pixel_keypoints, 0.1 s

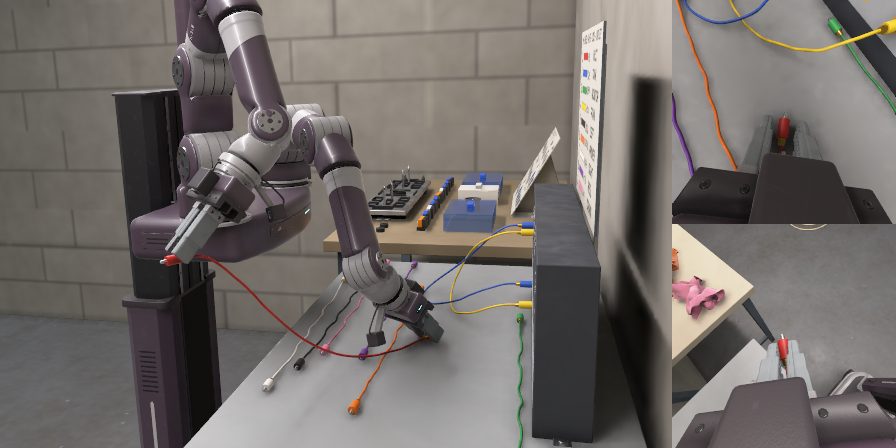R -220 37 1014, -54 80 -25, -60 -16 78, 11. L 175 202 1352, 56 57 60, 66 14 -74, 29. Base. Camera 510, -3 -98 -21

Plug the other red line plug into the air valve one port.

R394438500348540504342535496 L559611501594660508586657493 B500500500
